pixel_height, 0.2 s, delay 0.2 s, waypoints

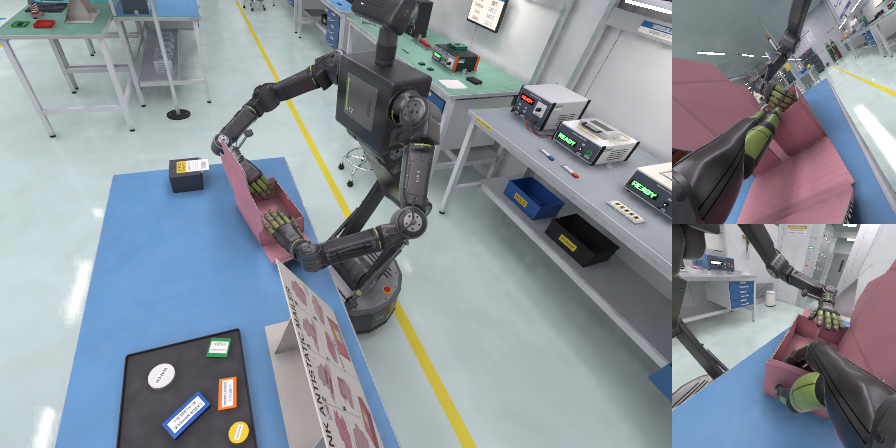R -198 813 1069, 50 86 13, 53 -19 -83, 16, tips 16 42 122, 21 72 125, 4 74 125, -13 74 121, -27 73 109. L -103 845 827, -27 85 45, 49 53 -69, 29, tips 50 -105 76, 27 -143 97, 4 -154 102, -18 -145 98, -40 -123 85. Base. Camera 855, 5 67 74, 100 -8 0

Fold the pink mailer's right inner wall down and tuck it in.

R267188036501502499485t504527485i499486496m500493498r500495499l500499500 L287241005500500493502t500502503i501499500m500501500r500501500l499506506 B500500500
